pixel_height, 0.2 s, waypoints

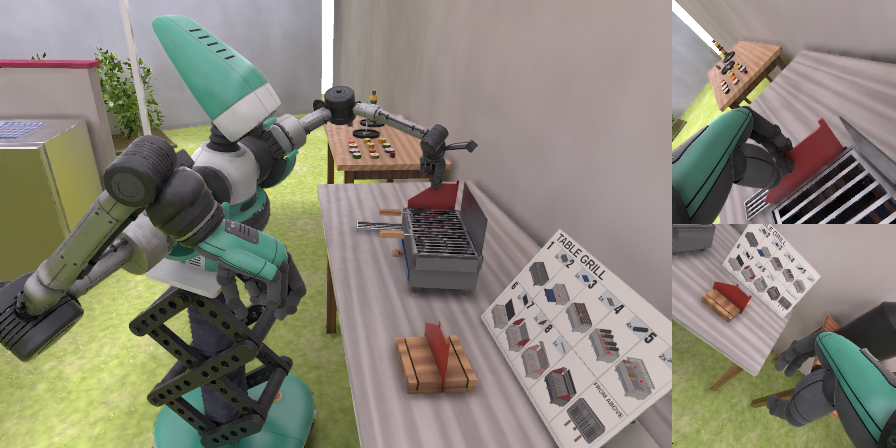R -89 344 435, 0 100 0, 98 0 17, 32, tips 15 23 124, 24 71 126, 6 71 125, -10 41 66, -21 40 60. L 328 494 1252, 8 99 9, -22 11 -97, 0, tips 15 -41 124, 23 -53 125, 5 -50 124, -10 -43 56, -22 -42 51. Base. Camera 709, 1 45 89, 100 -2 0

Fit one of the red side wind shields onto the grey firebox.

R259307365t500500500m500499500r500500500l500500500 L435186210501500499501t500467482i497517492m499518488r500500500l501500500 B500500500
